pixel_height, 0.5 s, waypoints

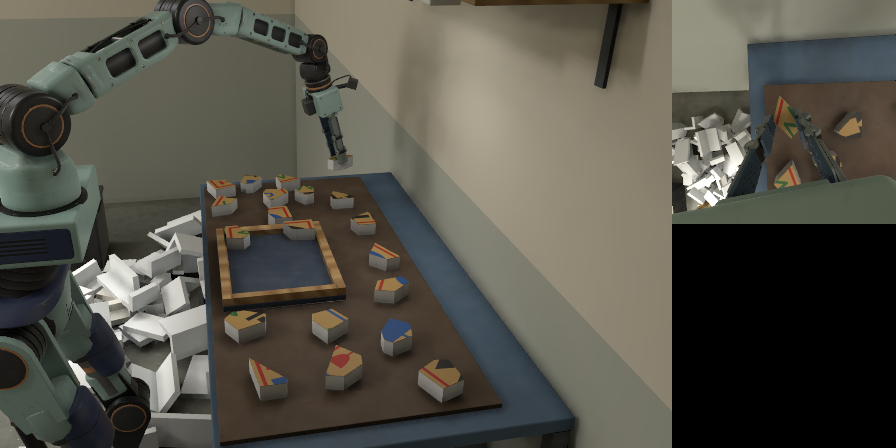R 11 581 1603, 25 96 12, 42 0 -91, 34. Base. Camera 683, 1 44 90, 100 -1 0

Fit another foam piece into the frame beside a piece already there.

R314161117500437501497 B500500500
